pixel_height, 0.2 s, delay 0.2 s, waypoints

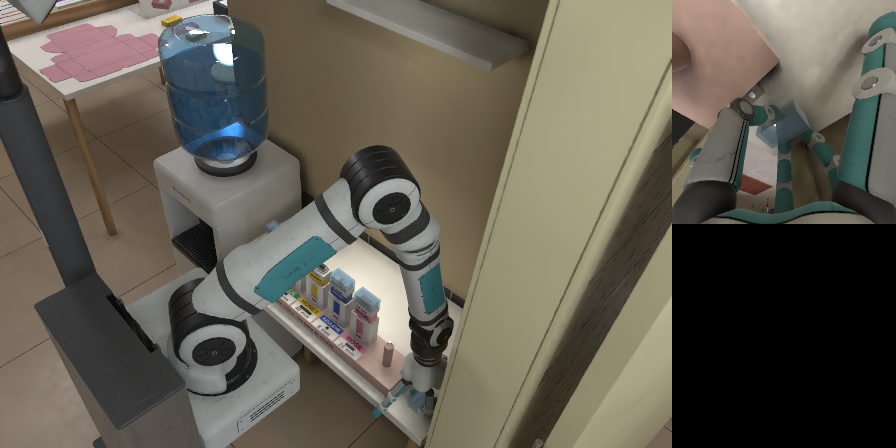R 228 1163 687, 5 100 -6, 64 -8 -76, 29, tips 0 -22 146, 111 -36 131, 13 19 146, -13 19 146, -110 -35 132. Base. Camera 1185, 2 68 74, 100 -3 0

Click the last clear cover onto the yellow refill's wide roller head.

R422395031500500500484t500525484i489504508m487481487r512482488l510503508 B500500500
